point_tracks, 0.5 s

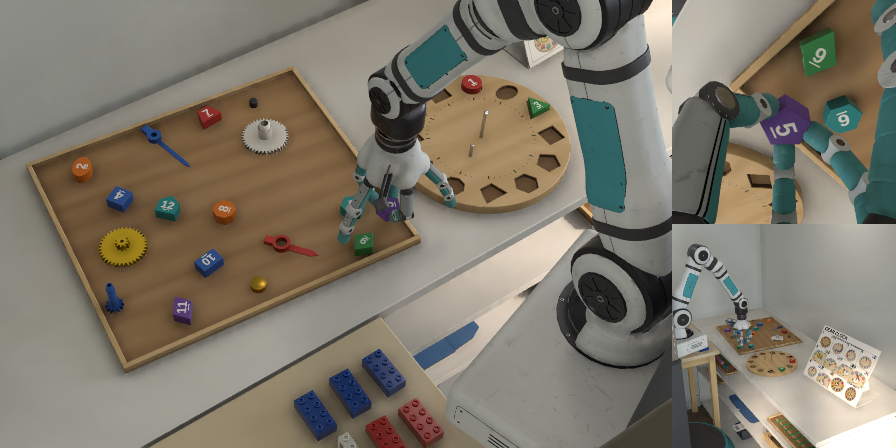R 83 -30 1592, -2 61 79, -39 -73 56, 28, tips 0 -20 146, 89 -29 145, 13 19 146, -13 18 147, -90 -29 145. Base. Camera 1316, 2 -61 -79
0: (393.3, 151.7, 1.497)
1: (395.2, 215.0, 1.579)
2: (382.1, 192.7, 1.606)
3: (0.000, -0.020, 0.146)
4: (0.089, -0.029, 0.145)
5: (0.013, 0.019, 0.146)
6: (-0.013, 0.018, 0.147)
7: (-0.090, -0.029, 0.145)
base: (0.000, 0.000, 0.000)

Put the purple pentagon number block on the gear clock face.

0: (481.1, 118.1, 1.540)
1: (470.2, 178.3, 1.625)
2: (472.6, 163.0, 1.645)
3: (0.000, -0.008, 0.139)
4: (0.090, -0.029, 0.145)
5: (0.006, 0.009, 0.141)
6: (-0.006, 0.008, 0.141)
